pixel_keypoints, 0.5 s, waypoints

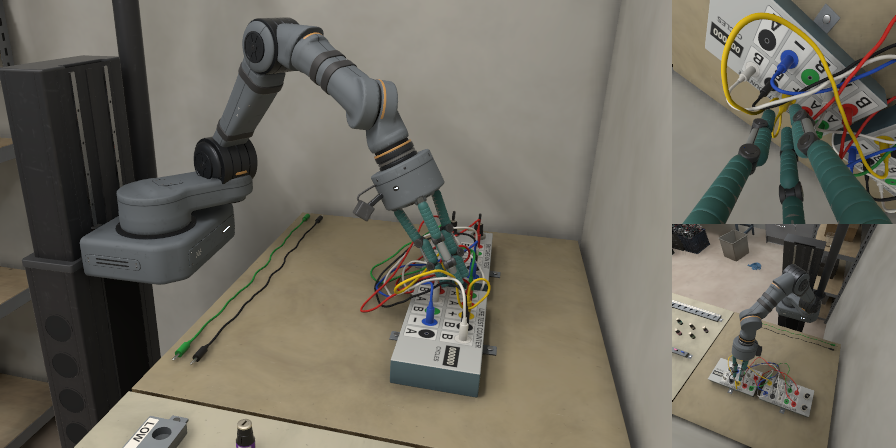R 186 81 940, 45 89 10, -78 33 53, 22. Base. Camera 1340, 1 -93 -36

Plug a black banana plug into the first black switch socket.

R574397477617496479597506475
